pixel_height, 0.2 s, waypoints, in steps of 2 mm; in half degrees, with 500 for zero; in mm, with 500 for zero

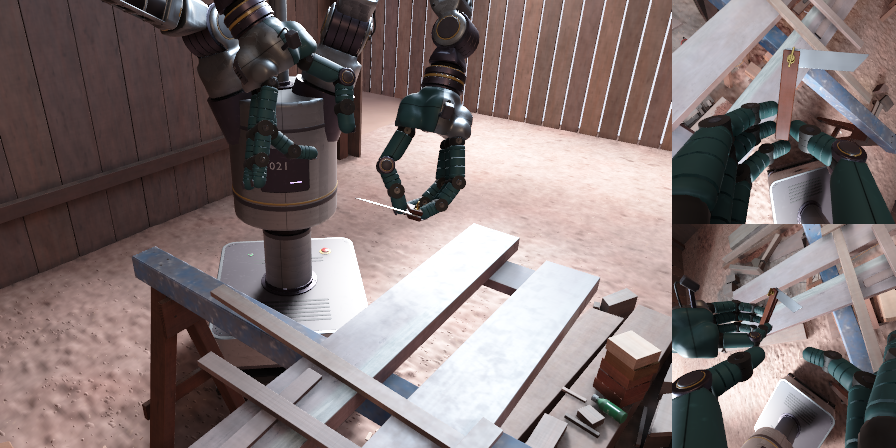R -15 329 996, 55 82 -16, -75 40 -53, 62, tips 0 -47 223, 37 164 207, 0 44 225, -37 164 207. L 153 471 1009, -25 87 -43, -97 -24 6, 18, tips 0 22 231, 37 -21 233, 0 -24 234, -37 0 229. Camera 1393, 0 45 89, 100 0 0

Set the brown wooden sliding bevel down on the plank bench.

R328151515485507503501t500500500i500500500m500500499r500501500 L409209456511488492485t500482493i500512495m500521492r500500500
